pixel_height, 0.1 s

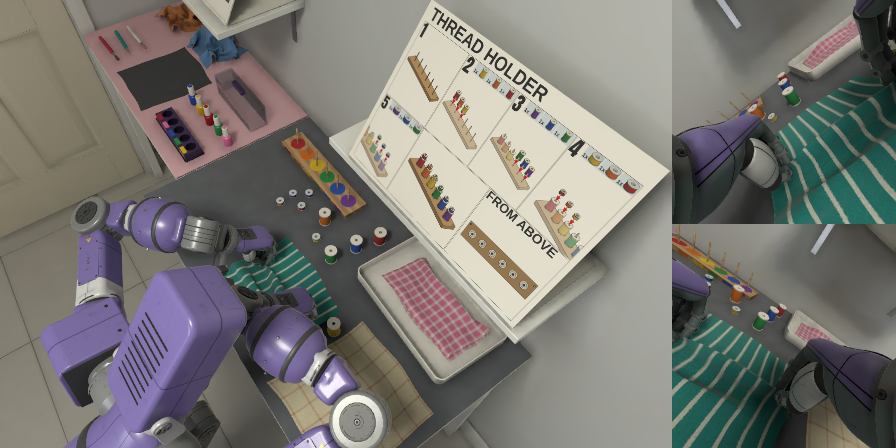R -88 1035 458, 3 100 2, 86 -4 52, 0, tips 15 41 122, 20 55 125, 4 54 124, -13 52 121. L -177 1067 616, 4 100 2, -86 4 -52, 0, tips 16 -42 122, 21 -57 124, 4 -56 124, -13 -54 121. Base. Camera 1081, 0 83 56, 100 0 0

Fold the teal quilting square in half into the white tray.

R295315046t500506498i500496499m500500500r500500500 L262260016t500496499i500504499m500501500r500500500 B500500500
